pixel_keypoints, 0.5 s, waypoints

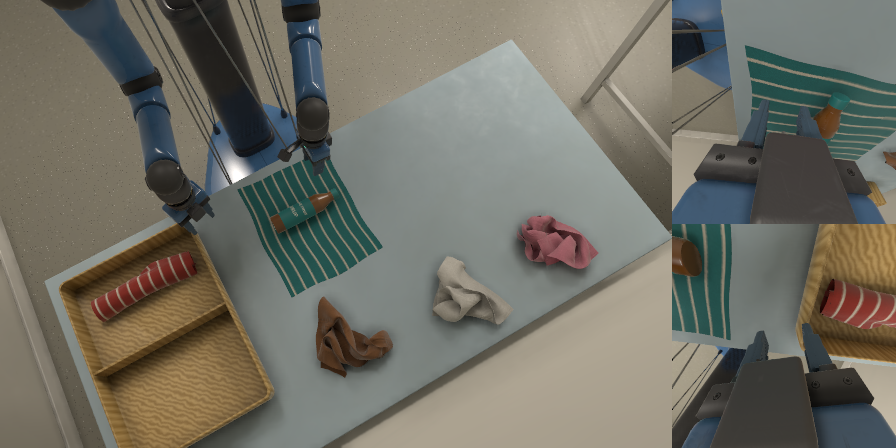R -340 -9 1288, 9 40 91, -65 72 -25, 50. L -60 -162 1373, -3 39 92, 48 81 -33, 41. Base. Camera 1318, -4 -31 -95

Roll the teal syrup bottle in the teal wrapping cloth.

R364445515385459516374491514 L475369505483416506472390505 B500500500
